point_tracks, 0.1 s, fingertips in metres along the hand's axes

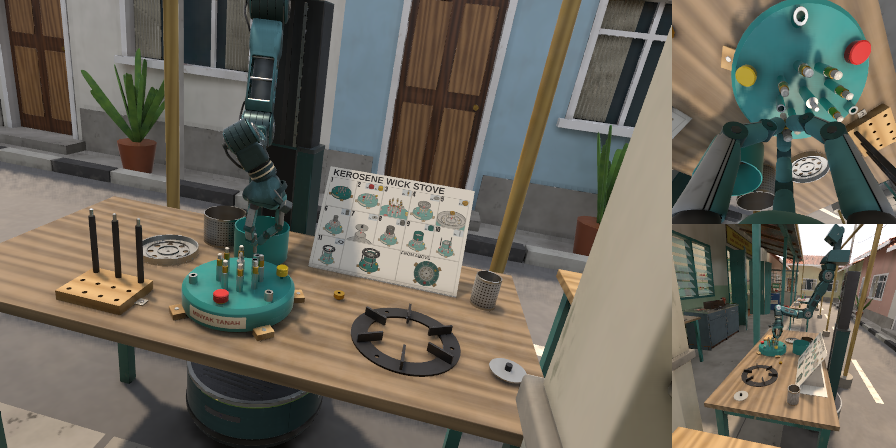R -187 36 1065, -23 91 34, -96 -17 -20, 5, tips 0 -8 150, 10 6 151, -11 6 152. Base. Camera 595, 12 -92 -36
0: (264.6, 190.5, 1.024)
1: (260.9, 239.0, 1.068)
2: (250.4, 237.3, 1.062)
3 thumb: (0.000, -0.008, 0.150)
4 index: (0.010, 0.006, 0.151)
5 middle: (-0.011, 0.006, 0.152)
base: (0.000, 0.000, 0.000)

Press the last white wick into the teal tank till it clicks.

0: (266.2, 193.6, 1.026)
1: (270.0, 243.1, 1.074)
2: (241.9, 238.0, 1.060)
3 thumb: (-0.001, 0.018, 0.131)
4 index: (-0.035, -0.013, 0.104)
5 middle: (0.036, -0.018, 0.092)
